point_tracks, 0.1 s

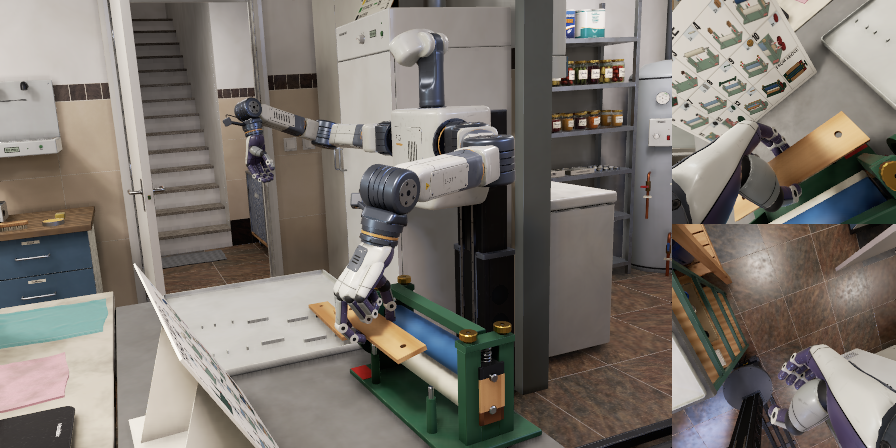R -222 -166 1943, 64 69 -35, -45 70 56, 37, tips 14 21 124, 21 73 125, 4 73 125, -13 73 122, -27 75 109. L 61 161 960, 37 87 33, 84 -46 29, 46, tips 15 -17 125, 23 -77 125, 7 -78 125, -10 -43 56, -22 -42 51. Base. Camera 501, -6 -98 -20
0: (245.4, 148.4, 1.985)
1: (270.3, 165.7, 1.927)
2: (263.6, 178.6, 1.959)
3: (0.014, 0.021, 0.124)
4: (0.021, 0.073, 0.125)
5: (0.004, 0.073, 0.125)
6: (-0.013, 0.073, 0.122)
7: (-0.027, 0.075, 0.109)
10: (345.8, 260.0, 0.921)
11: (389.5, 312.8, 0.970)
12: (356.0, 333.7, 0.951)
13: (0.015, -0.017, 0.125)
14: (0.023, -0.077, 0.125)
15: (0.007, -0.078, 0.125)
16: (-0.010, -0.043, 0.056)
17: (-0.022, -0.042, 0.051)
base: (0.000, 0.000, 0.000)

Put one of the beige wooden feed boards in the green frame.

0: (245.5, 148.4, 1.985)
1: (270.4, 165.7, 1.927)
2: (263.7, 178.7, 1.959)
3: (0.015, 0.020, 0.124)
4: (0.021, 0.072, 0.125)
10: (366.6, 276.6, 0.904)
11: (408.0, 330.6, 0.951)
12: (382.6, 348.2, 0.936)
13: (0.016, -0.032, 0.122)
14: (0.023, -0.070, 0.124)
15: (0.006, -0.070, 0.123)
17: (-0.021, -0.041, 0.051)
